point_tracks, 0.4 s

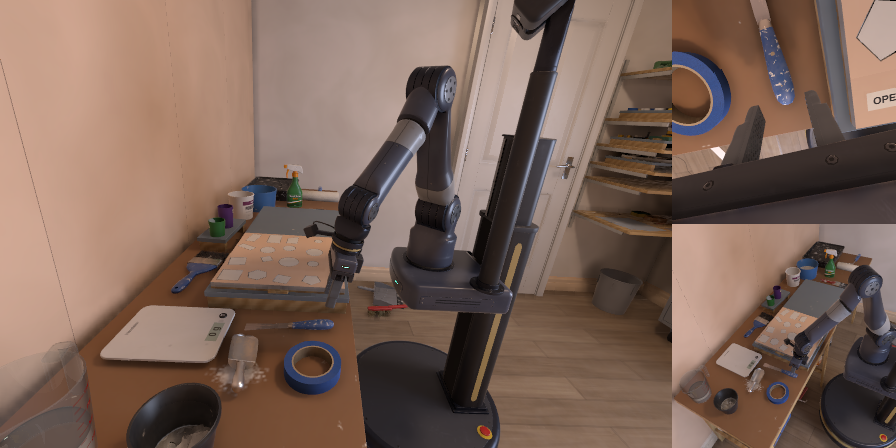R -13 165 710, -27 91 32, -7 -35 94, 42. Base. Camera 484, 7 -94 -34
0: (343.9, 248.6, 0.672)
1: (330.0, 302.5, 0.680)
2: (328.5, 287.2, 0.739)
base: (0.000, 0.000, 0.000)

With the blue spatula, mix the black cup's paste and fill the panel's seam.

0: (342.3, 253.1, 0.675)
1: (328.7, 306.9, 0.682)
2: (327.4, 291.6, 0.741)
